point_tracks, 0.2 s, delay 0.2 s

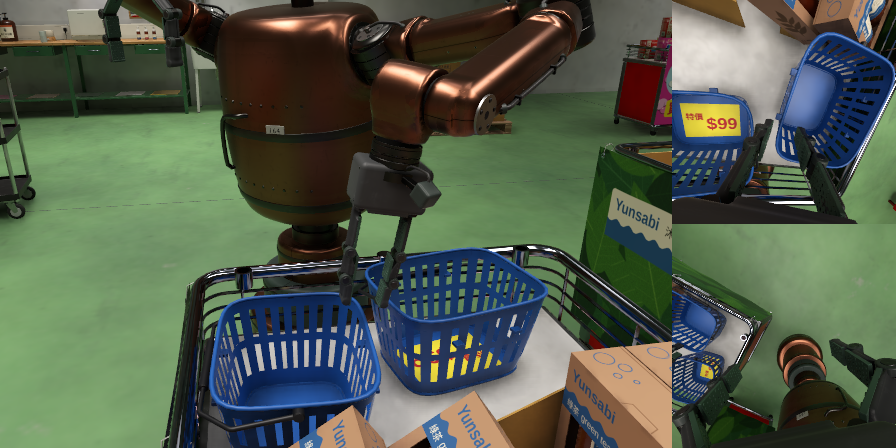R -316 -265 918, 1 93 37, -82 -21 54, 138. L 41 89 760, -18 92 34, -97 -11 -22, 40. Camera 557, -1 -93 -37
0: (133.7, -15.7, 0.873)
1: (175.5, 65.8, 0.875)
2: (115.3, 60.7, 0.960)
10: (382.8, 206.0, 0.719)
11: (343.8, 286.1, 0.753)
12: (385.6, 289.6, 0.766)

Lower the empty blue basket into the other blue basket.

0: (133.6, -15.7, 0.873)
1: (175.5, 65.9, 0.875)
2: (115.3, 60.8, 0.960)
10: (393.3, 227.5, 0.679)
11: (351.2, 310.1, 0.715)
12: (395.4, 314.4, 0.726)
